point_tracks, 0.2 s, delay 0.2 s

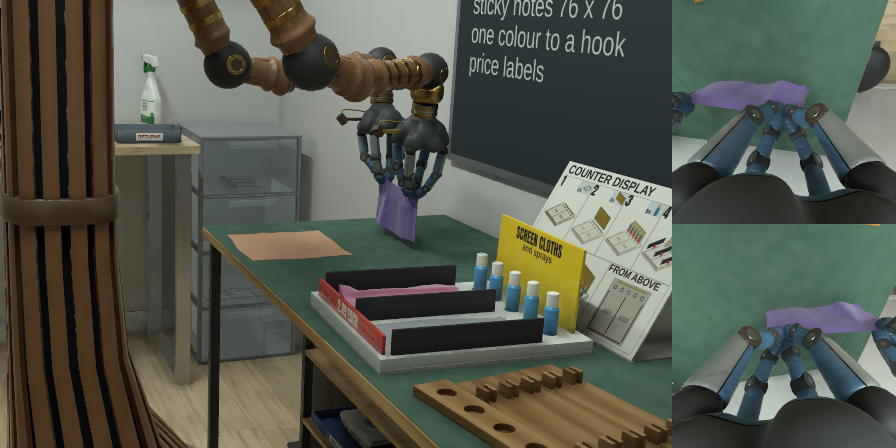R 182 -81 2171, -10 92 38, 43 -30 85, 0, tips 0 -11 180, 11 -3 181, -1 7 182, -12 0 180. L 119 -121 2339, 2 100 6, -91 0 42, 0, tips 0 8 179, 11 0 181, -1 -11 182, -12 -3 179. Base. Camera 548, 4 -97 -23
0: (419.4, 139.6, 2.126)
1: (411.2, 189.7, 2.162)
2: (414.2, 187.4, 2.179)
3: (0.000, -0.011, 0.180)
4: (0.011, -0.003, 0.181)
5: (-0.001, 0.007, 0.182)
6: (-0.012, 0.000, 0.180)
10: (381.4, 127.4, 2.332)
11: (378.7, 175.2, 2.343)
12: (386.0, 175.0, 2.334)
13: (0.000, 0.008, 0.179)
14: (0.011, 0.000, 0.181)
15: (-0.001, -0.011, 0.182)
16: (-0.012, -0.003, 0.179)
base: (0.000, 0.000, 0.000)

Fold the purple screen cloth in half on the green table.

0: (421.2, 140.0, 2.118)
1: (412.9, 190.2, 2.155)
2: (416.0, 187.9, 2.172)
3: (0.000, 0.012, 0.165)
4: (-0.025, 0.000, 0.155)
5: (0.000, -0.031, 0.158)
6: (0.021, 0.000, 0.158)
10: (382.3, 126.6, 2.326)
11: (379.4, 174.5, 2.338)
12: (386.8, 174.4, 2.330)
13: (0.000, -0.012, 0.166)
14: (-0.023, 0.000, 0.156)
15: (0.000, 0.025, 0.156)
16: (0.019, 0.000, 0.158)
base: (0.000, -0.084, -0.001)
